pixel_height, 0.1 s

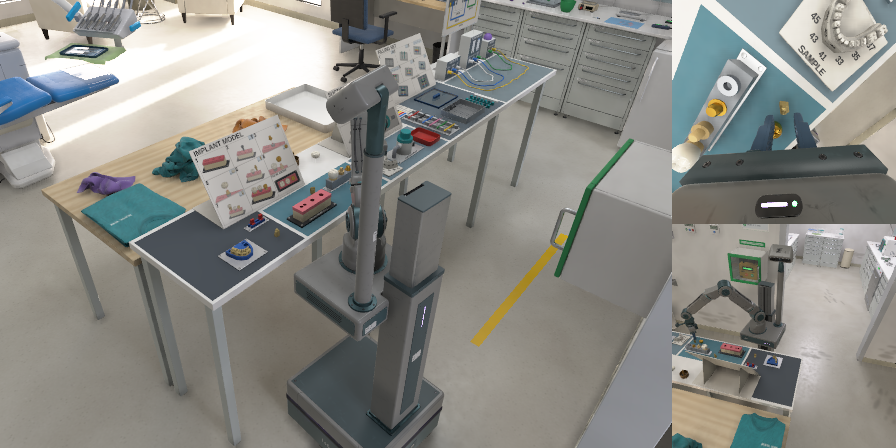R 174 1120 1881, -1 100 -1, 100 1 6, 28. Base. Camera 1179, 2 60 80, 100 -3 0

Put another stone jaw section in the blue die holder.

R370170048501499499500 B500500500
